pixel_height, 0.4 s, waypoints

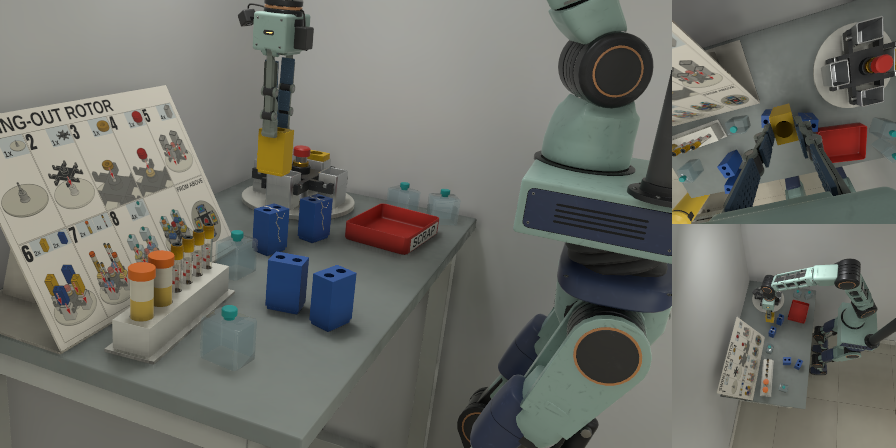R -81 250 1217, 0 100 0, 38 0 92, 35. Base. Camera 468, 3 33 94, 100 -9 0

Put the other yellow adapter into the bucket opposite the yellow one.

R285120188501502500490
